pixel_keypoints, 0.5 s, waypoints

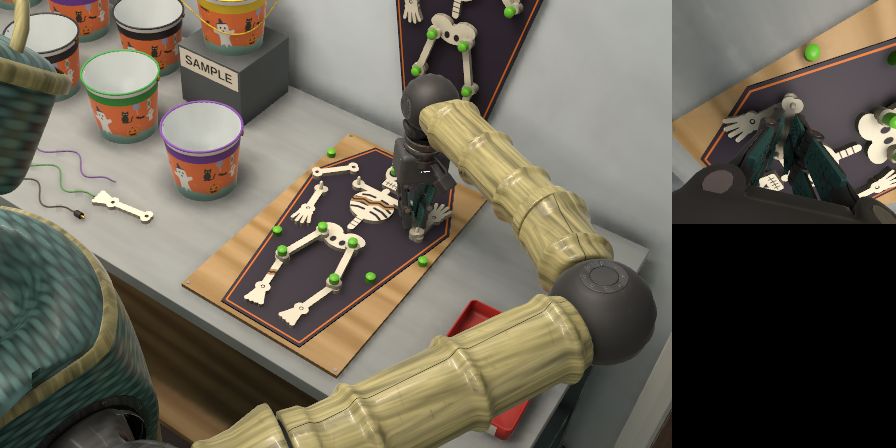R 130 -19 1482, -5 71 70, -98 9 -17, 11. Camera 1057, 5 -71 -70

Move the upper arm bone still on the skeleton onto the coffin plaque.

R583389486580472487568473488
